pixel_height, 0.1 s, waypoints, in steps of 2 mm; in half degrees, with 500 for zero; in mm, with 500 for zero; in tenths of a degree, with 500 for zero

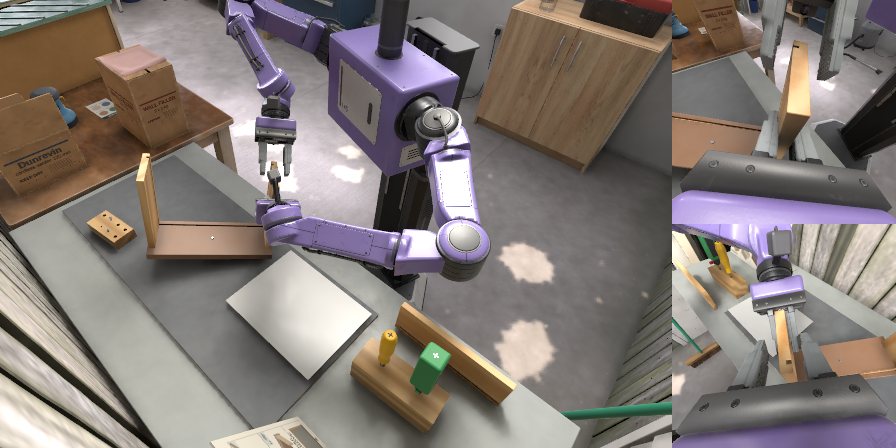R -123 619 736, 3 57 -82, -97 -19 -16, 46. L -129 689 699, -24 50 84, 97 18 17, 19. Base. Camera 1624, 3 74 67, 100 -4 0

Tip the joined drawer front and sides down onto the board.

R273153522501500500495 L272201468498500501481 B500500500
